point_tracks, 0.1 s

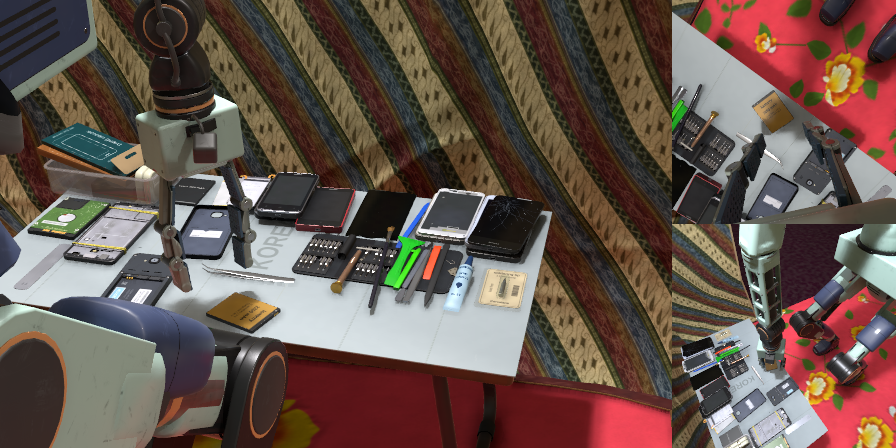R -141 41 1162, 9 89 44, -82 32 -48, 66. Camera 644, -2 -88 -48
0: (194.1, 162.0, 1.109)
1: (243.4, 246.7, 1.183)
2: (176.6, 272.5, 1.142)

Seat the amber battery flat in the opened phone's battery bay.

0: (201.3, 165.7, 1.108)
1: (253.3, 250.6, 1.178)
2: (192.0, 280.4, 1.129)
